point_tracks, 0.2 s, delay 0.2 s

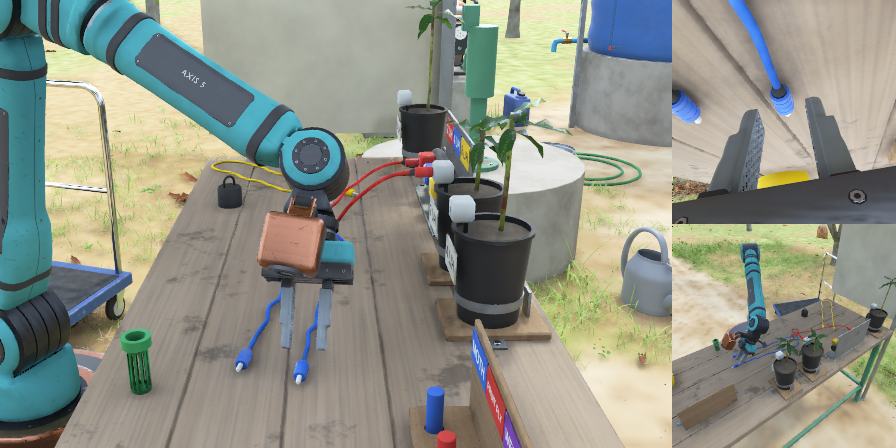R -39 142 920, -5 97 -24, 100 3 -9, 32. Camera 495, -1 -94 -35
0: (309.3, 243.0, 0.949)
1: (282.2, 337.5, 0.922)
2: (324.2, 339.5, 0.917)

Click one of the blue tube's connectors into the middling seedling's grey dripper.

0: (308.1, 264.0, 0.943)
1: (280.9, 359.7, 0.916)
2: (323.2, 361.8, 0.911)
